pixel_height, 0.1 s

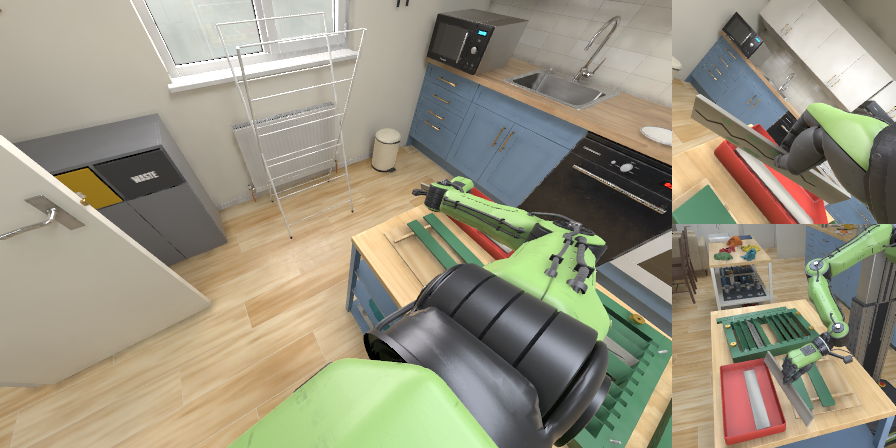R 432 574 566, 46 87 19, 59 -46 66, 0, tips 16 38 124, 16 56 125, 6 45 64, -10 42 56. Base. Head -35 52. Camera 704, 0 79 62, 100 0 0

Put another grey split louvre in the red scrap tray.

R471197131509509500500t501510497i501491497m500500500r500500500 B500500500 E500500
